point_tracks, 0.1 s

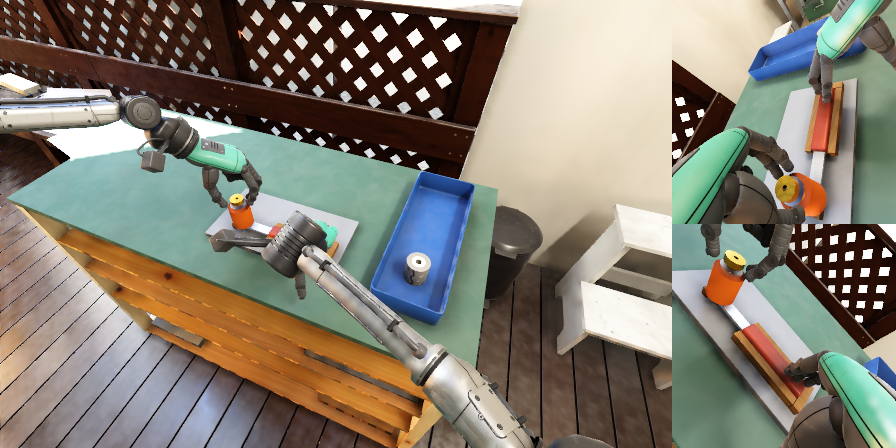R -55 75 603, 1 66 75, 8 -74 66, 96, tips 15 -12 123, 21 106 124, 4 106 125, -13 107 122, -28 104 102. L -201 -50 653, -1 68 73, -96 20 -19, 36, tips 15 -21 125, 24 -72 125, 6 -72 126, -10 -40 66, -22 -39 59. Base. Camera 541, -1 -68 -74
0: (300.0, 220.1, 0.513)
1: (300.8, 291.0, 0.564)
2: (309.7, 239.1, 0.641)
3: (0.015, -0.012, 0.123)
4: (0.021, 0.106, 0.124)
5: (0.004, 0.106, 0.125)
6: (-0.013, 0.107, 0.122)
7: (-0.028, 0.104, 0.102)
10: (220.3, 147.6, 0.565)
11: (221.1, 200.9, 0.647)
12: (249.4, 195.8, 0.658)
13: (0.015, -0.021, 0.125)
14: (0.024, -0.072, 0.125)
15: (0.006, -0.072, 0.126)
16: (-0.010, -0.040, 0.066)
17: (-0.022, -0.039, 0.059)
base: (0.000, 0.000, 0.000)

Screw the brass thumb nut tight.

0: (300.8, 221.2, 0.517)
1: (301.2, 292.3, 0.566)
2: (310.1, 241.1, 0.644)
5: (0.005, 0.104, 0.126)
10: (220.7, 147.5, 0.565)
11: (222.4, 203.7, 0.642)
12: (248.7, 192.8, 0.664)
13: (0.016, -0.020, 0.124)
17: (-0.021, -0.039, 0.060)
